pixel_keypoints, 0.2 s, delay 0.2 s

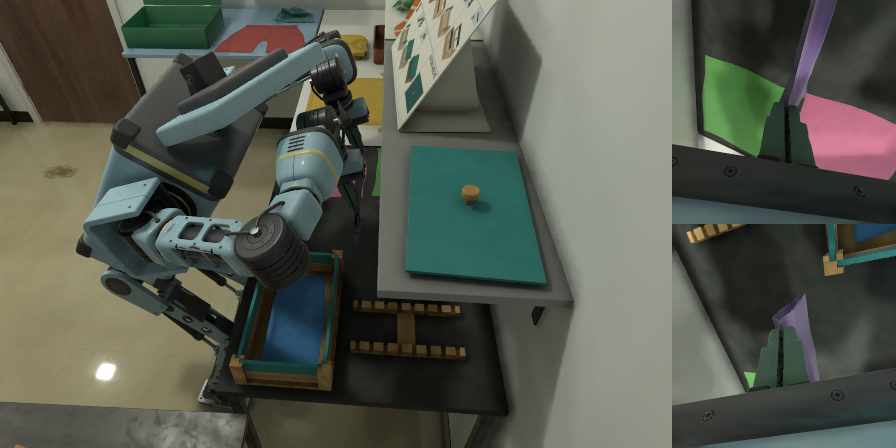R 39 -51 1050, 36 70 62, -93 20 30, 2. L 59 -205 1204, 37 68 63, -93 21 32, 2. Base. Camera 910, -3 -72 -70

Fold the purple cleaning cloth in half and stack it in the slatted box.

R497404499518464500512466498 L505325500518383499524381501 B480484500
